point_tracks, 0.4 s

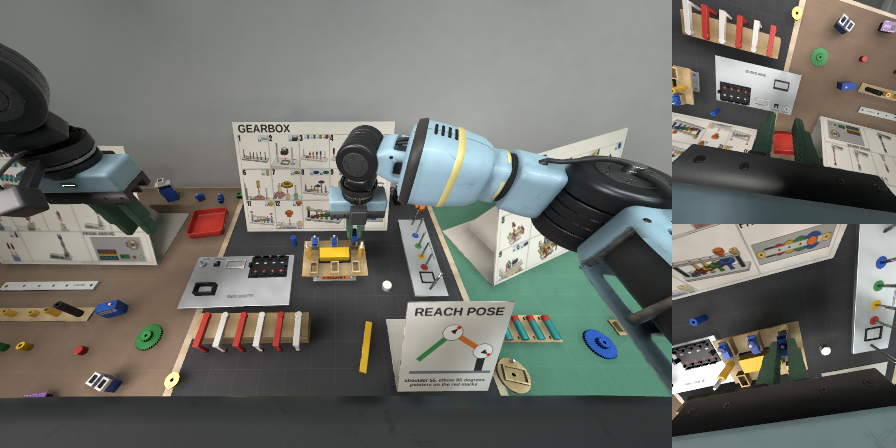R 44 20 529, 1 66 75, 100 -1 0, 11. L -327 3 371, 1 65 76, -100 2 -1, 24. Base. Head 0 49. Camera 1309, 0 -66 -76
0: (356.9, 192.9, 0.438)
1: (346.9, 231.5, 0.529)
2: (360.1, 231.3, 0.529)
10: (72.8, 163.3, 0.280)
11: (124.2, 225.3, 0.371)
12: (151.0, 224.8, 0.371)
base: (0.000, 0.000, 0.000)
head: (-0.002, 0.856)

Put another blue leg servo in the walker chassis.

0: (357.2, 199.5, 0.451)
1: (349.3, 236.1, 0.542)
2: (357.6, 235.9, 0.542)
10: (72.9, 163.3, 0.280)
11: (124.2, 225.3, 0.371)
12: (151.1, 224.8, 0.371)
